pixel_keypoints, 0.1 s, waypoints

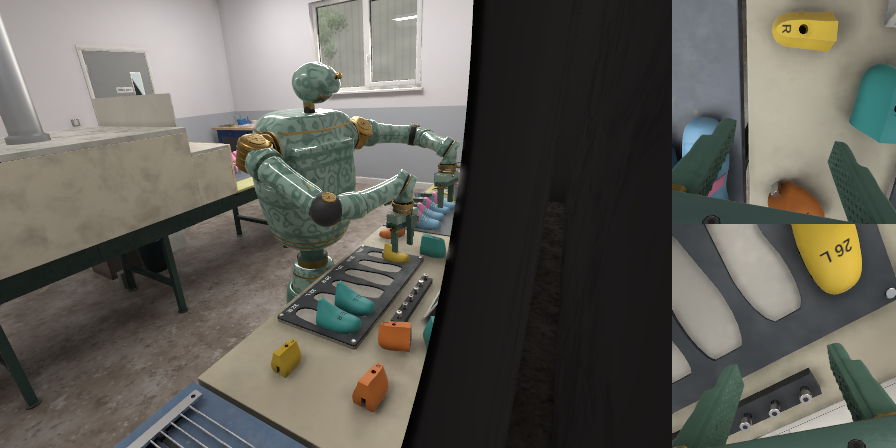R 222 70 1165, 6 93 36, 74 -29 60, 67. L 432 -87 1382, 6 93 37, -67 31 -68, 73. Base. Camera 625, -6 -93 -37

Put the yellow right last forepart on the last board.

R565480499557537499573523499 L609421500 B500500500
